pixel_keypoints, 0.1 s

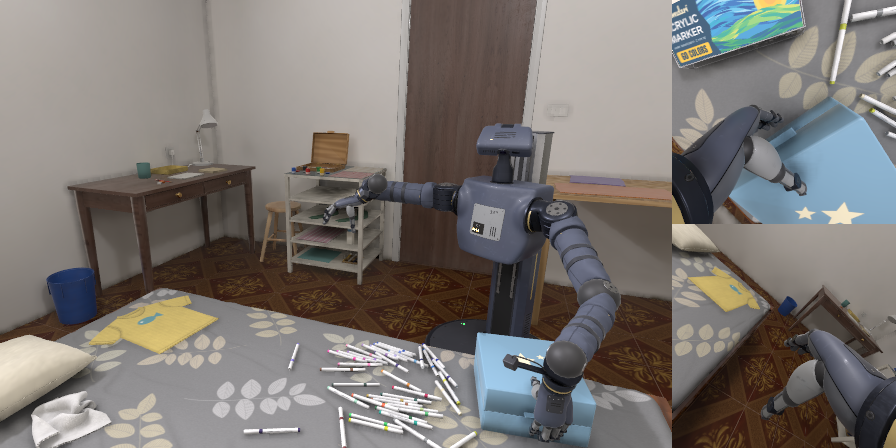R 13 6 1591, -20 92 33, -93 -28 23, 96, tips 15 -12 123, 21 106 124, 4 106 125, -13 107 122, -28 104 102. L 478 438 991, 19 34 92, 14 -94 31, 96, tips 15 12 123, 21 -106 124, 4 -106 125, -13 -107 122, -28 -104 102. Base. Camera 791, 0 -96 -28

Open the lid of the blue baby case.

R509457500 L710773506
